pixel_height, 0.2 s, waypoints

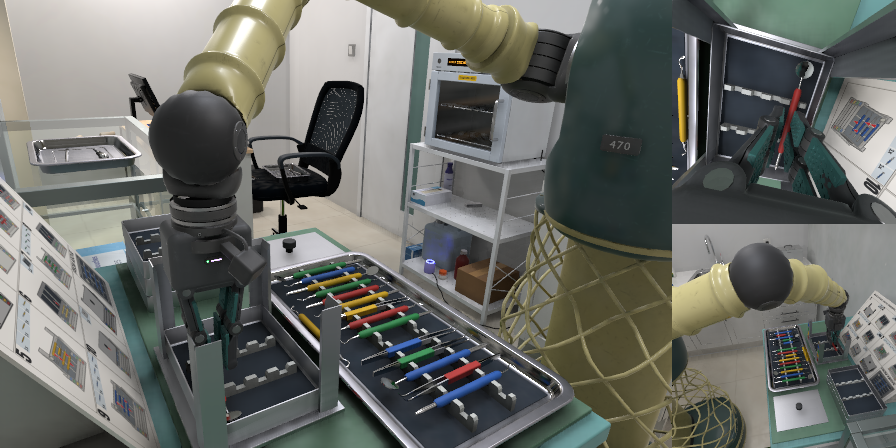R -126 310 428, 0 100 0, -87 -1 -49, 12. Camera 375, 1 35 94, 100 -3 0

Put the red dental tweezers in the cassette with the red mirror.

R244328079500523500504
